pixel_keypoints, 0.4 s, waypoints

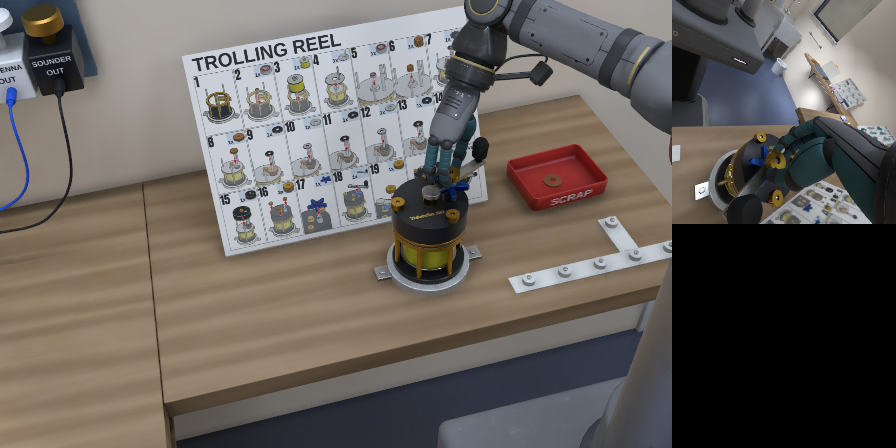R 149 -70 1001, 5 71 71, -64 57 -52, 19, tips 12 23 104, 20 55 106, 5 54 105. Base. Camera 1658, -6 -71 -70

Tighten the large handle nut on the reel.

R617308500620416492604423507t502515495i499492497m500494498 B500500500
